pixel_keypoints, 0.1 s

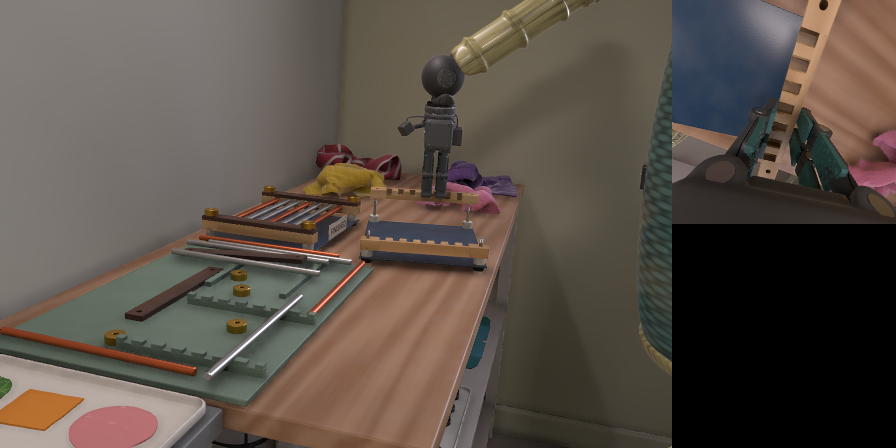R 208 -78 1444, -4 96 29, 11 -28 95, 26. Base. Camera 366, 5 -97 -24

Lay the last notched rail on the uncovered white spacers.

R599362502594449511594441503 B500500500
